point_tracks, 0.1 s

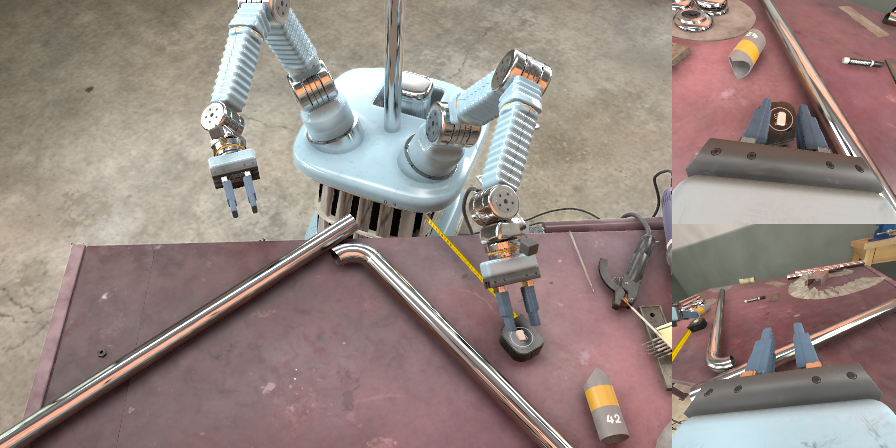R -184 -33 1355, 27 83 -48, -96 24 -12, 28. L 346 182 1258, 21 97 -12, -98 20 -9, 37. Camera 1202, -5 -60 -80
0: (231.1, 159.0, 1.413)
1: (254.7, 203.5, 1.358)
2: (231.0, 209.2, 1.352)
10: (505.7, 257.8, 1.272)
11: (506.7, 324.3, 1.255)
12: (535.6, 317.7, 1.261)

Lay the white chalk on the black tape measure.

0: (231.0, 159.0, 1.413)
1: (254.6, 203.3, 1.358)
2: (230.9, 209.1, 1.352)
10: (504.9, 235.4, 1.250)
11: (500.1, 304.0, 1.232)
12: (541.0, 294.9, 1.240)
